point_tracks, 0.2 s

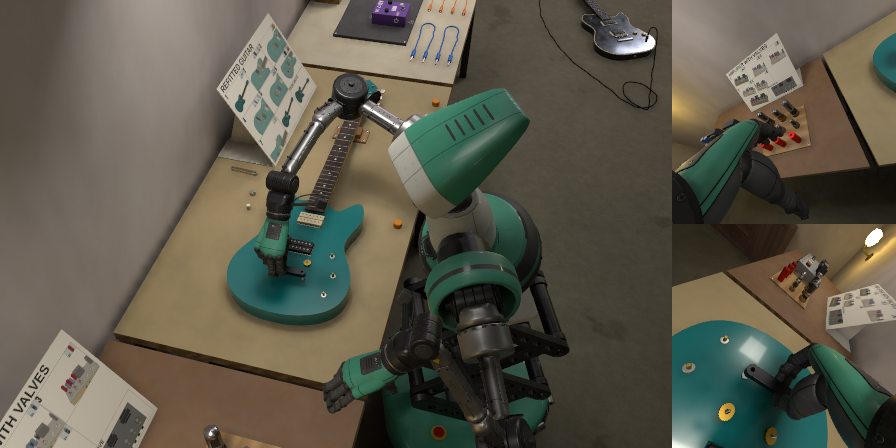R -137 109 1695, 2 67 74, -27 72 -64, 13, tips 15 31 124, 23 60 125, 7 59 125, -10 43 56, -22 41 51. L 49 312 1263, 3 68 74, 100 -7 2, 96, tips 15 12 123, 21 -106 124, 4 -106 125, -13 -107 122, -28 -104 102. Base. Camera 1400, -3 -68 -74
0: (276.1, 235.1, 1.606)
1: (282.4, 261.4, 1.706)
2: (278.2, 271.5, 1.685)
3: (0.015, 0.031, 0.124)
4: (0.023, 0.060, 0.125)
5: (0.007, 0.059, 0.125)
6: (-0.010, 0.043, 0.056)
7: (-0.022, 0.041, 0.051)
10: (361.1, 356.0, 1.175)
11: (392.0, 387.9, 1.264)
12: (330.2, 392.3, 1.262)
13: (0.015, 0.012, 0.123)
14: (0.021, -0.106, 0.124)
15: (0.004, -0.106, 0.125)
16: (-0.013, -0.107, 0.122)
17: (-0.028, -0.104, 0.102)
base: (0.000, 0.000, 0.000)

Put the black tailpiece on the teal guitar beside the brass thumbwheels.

0: (276.3, 236.3, 1.609)
1: (281.8, 264.4, 1.705)
2: (279.2, 270.6, 1.692)
3: (0.015, 0.046, 0.120)
4: (0.022, 0.053, 0.122)
5: (0.006, 0.052, 0.122)
6: (-0.011, 0.043, 0.055)
7: (-0.021, 0.040, 0.052)
10: (361.1, 356.0, 1.175)
11: (392.0, 387.9, 1.265)
12: (330.1, 392.3, 1.262)
